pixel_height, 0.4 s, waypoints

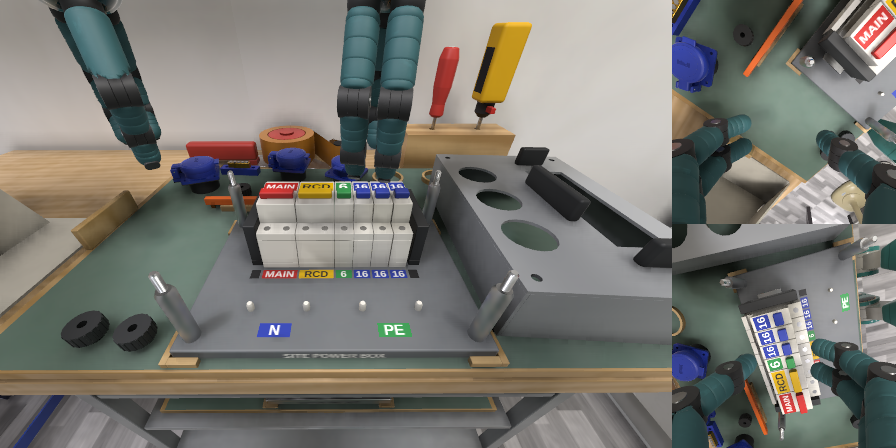R 32 75 210, -1 100 0, -20 0 -98, 47, tips 0 -33 146, 12 32 147, -12 31 147. L -177 75 231, -3 100 1, 60 2 -80, 56, tips 0 37 145, 12 -36 147, -12 -36 147. Base. Head 0 37. Camera 215, 0 60 80, 100 0 0

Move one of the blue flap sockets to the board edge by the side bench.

R381145139500500499499t500500500i500500500m500501500 L202119139500421499501i500500500m500500500 B500500500 E500499
